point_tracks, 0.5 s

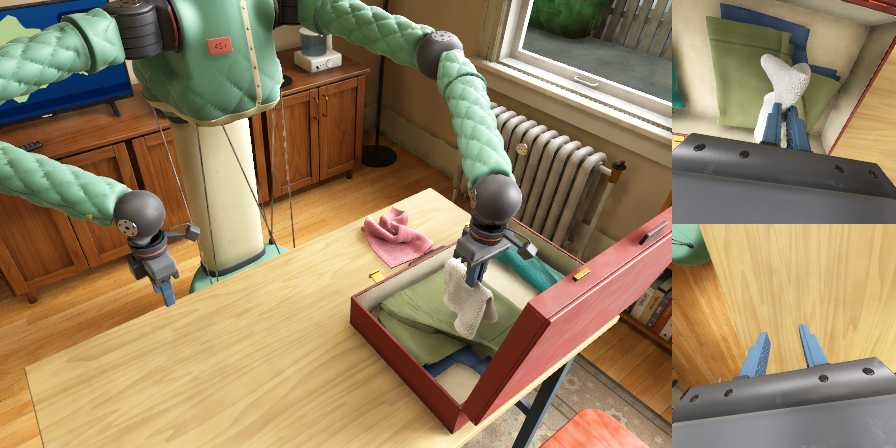R -358 144 1020, -1 78 63, 66 48 -58, 40. L 288 115 1023, -1 77 63, -83 34 -43, 8. Base. Camera 939, 1 -78 -63
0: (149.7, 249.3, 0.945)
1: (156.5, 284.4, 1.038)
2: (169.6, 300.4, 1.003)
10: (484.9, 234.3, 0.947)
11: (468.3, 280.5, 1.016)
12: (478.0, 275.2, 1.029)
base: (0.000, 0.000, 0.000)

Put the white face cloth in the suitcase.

0: (149.6, 249.3, 0.945)
1: (156.5, 284.3, 1.038)
2: (169.5, 300.3, 1.003)
10: (487.3, 235.9, 0.949)
11: (471.5, 281.8, 1.019)
12: (479.9, 277.1, 1.030)
